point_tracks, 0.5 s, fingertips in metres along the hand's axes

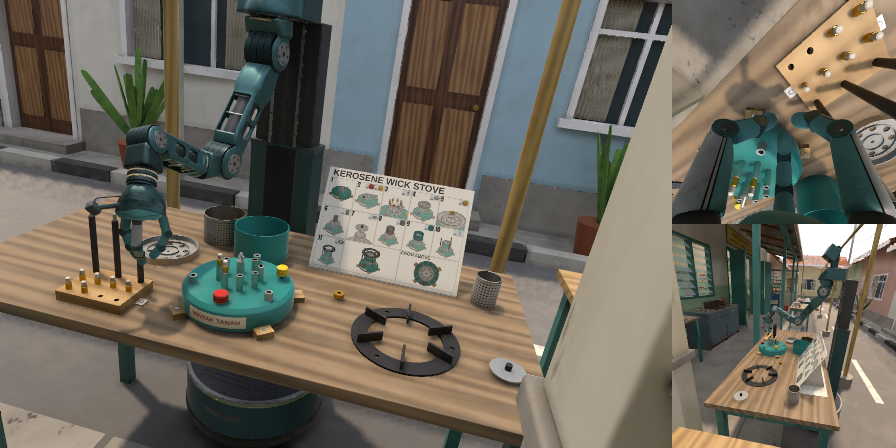R -417 66 980, -11 92 37, -14 -38 91, 21, tips 0 -19 152, 16 9 152, -16 9 152. Base. Camera 595, 12 -92 -36
0: (140.4, 201.4, 0.935)
1: (140.7, 257.6, 0.961)
2: (145.4, 249.2, 0.998)
3 thumb: (0.000, -0.019, 0.152)
4 index: (0.016, 0.009, 0.152)
5 middle: (-0.016, 0.009, 0.152)
base: (0.000, 0.000, 0.000)

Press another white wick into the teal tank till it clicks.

0: (82.2, 214.3, 0.937)
1: (79.1, 269.7, 0.962)
2: (93.9, 262.0, 0.999)
3 thumb: (0.000, -0.018, 0.152)
4 index: (0.016, 0.010, 0.152)
